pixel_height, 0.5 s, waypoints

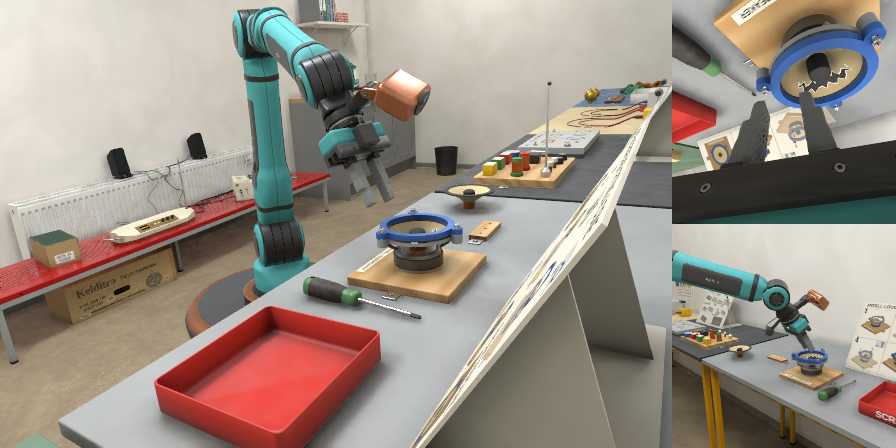R 53 205 795, 33 85 -41, 78 0 62, 30. Camera 346, -2 30 95, 100 8 0

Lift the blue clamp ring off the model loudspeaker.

R427189136500520499500
